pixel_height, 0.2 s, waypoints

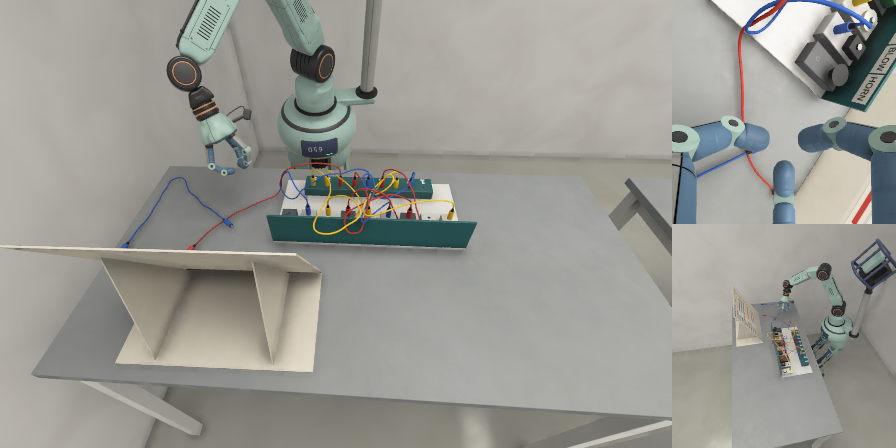R -269 534 683, 36 89 -28, 4 -31 -95, 26, tips 0 -21 132, 18 11 132, -18 11 132. Base. Camera 688, -2 74 67, 100 2 0

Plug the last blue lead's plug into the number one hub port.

R224179127499519488501t500500500i500500500m499500500 B500500500
